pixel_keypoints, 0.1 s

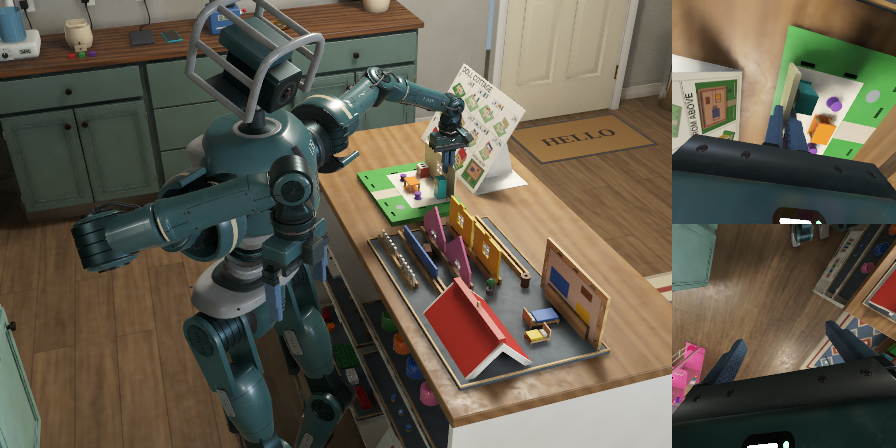R -61 111 1229, 3 84 54, 56 -46 69, 110. L 342 -171 2316, 3 84 54, -95 19 -24, 5. Base. Camera 1213, -2 -84 -54

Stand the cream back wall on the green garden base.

R458508500 L612364500607417501613415500 B500500500
